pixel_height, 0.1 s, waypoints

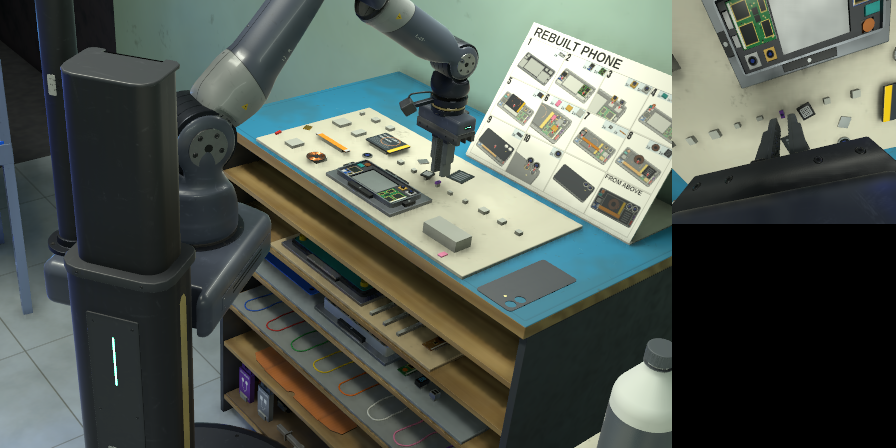R 249 832 1642, 0 100 0, -61 0 79, 14. Base. Camera 879, 3 51 86, 100 -6 0

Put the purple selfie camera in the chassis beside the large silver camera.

R439169044500501500500 B500500500
